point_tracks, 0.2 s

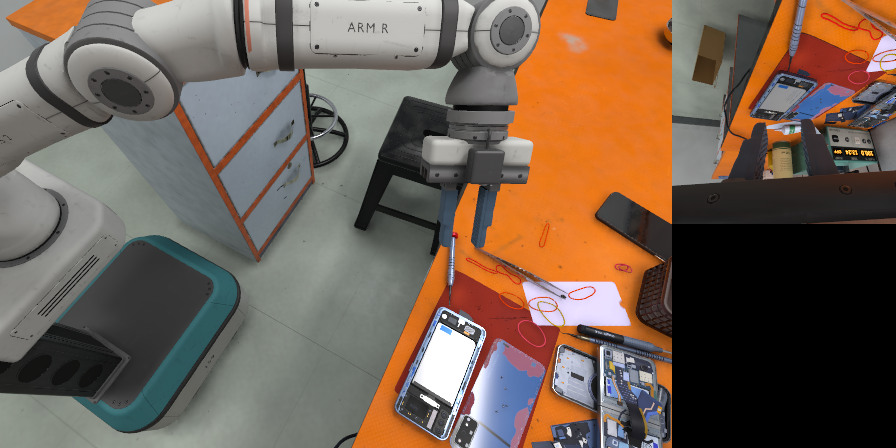R 159 15 435, -1 94 35, 100 1 -2, 30. Camera 516, -1 -47 -88
0: (475.2, 137.8, 0.393)
1: (441.1, 234.7, 0.435)
2: (481.1, 235.3, 0.434)

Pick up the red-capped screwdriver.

0: (469.0, 150.0, 0.412)
1: (436.9, 241.8, 0.454)
2: (475.3, 242.4, 0.453)
